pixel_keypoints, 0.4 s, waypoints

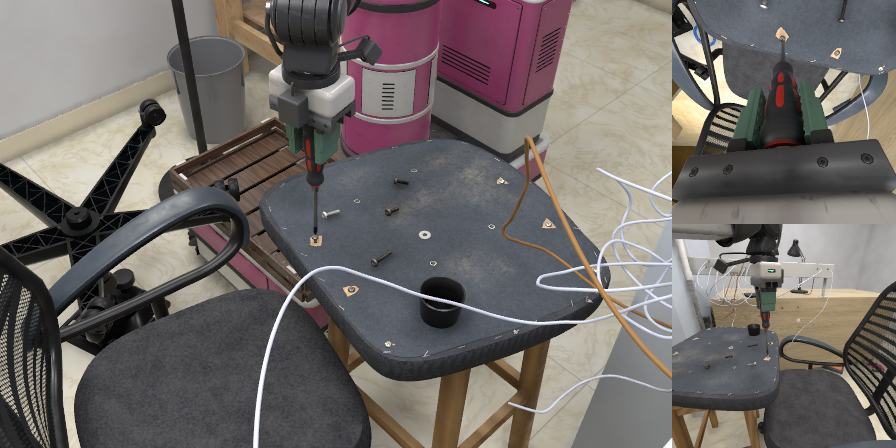R -29 -103 922, 1 73 69, 82 39 -42, 30. Camera 1399, -1 -73 -69

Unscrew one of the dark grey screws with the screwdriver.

R473255496476370493476384500
